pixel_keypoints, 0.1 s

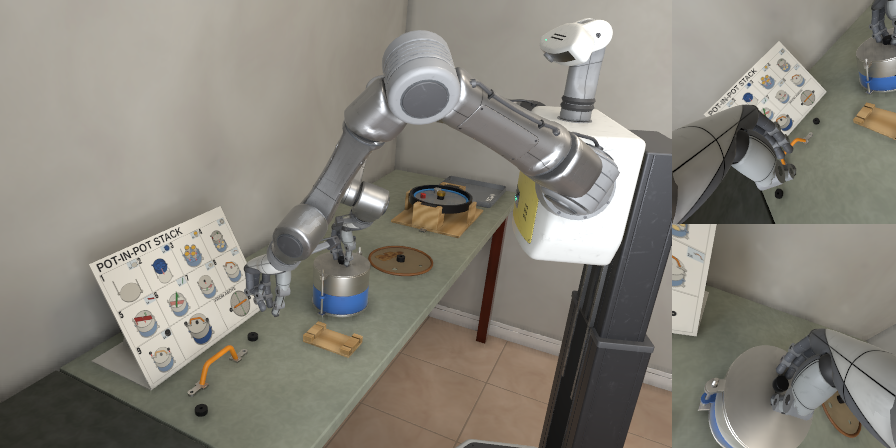R 17 93 1543, -4 92 39, -44 -37 82, 31, tips 15 27 133, 25 73 135, 7 74 135, -11 44 70. L -132 167 1146, -4 92 39, 67 31 -67, 16, tips 16 -34 134, 25 -66 135, 7 -67 135, -11 -43 71. Base. Camera 822, 4 -92 -39

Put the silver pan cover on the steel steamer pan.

R507490500508555503502545498t500499501i500503501m500502501r500500501 L434542500t500500500r500500500 B500500500
